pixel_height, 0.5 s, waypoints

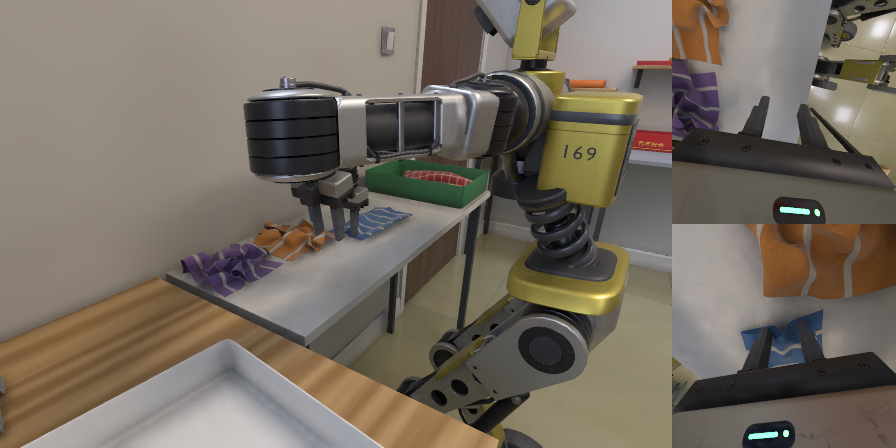R 32 398 1010, 6 99 9, -79 -1 61, 37. L -11 290 731, 15 97 19, 79 0 -61, 40. Base. Camera 413, 0 35 94, 100 -1 0

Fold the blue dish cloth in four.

R346230011500500500490 L328229123 B500500500
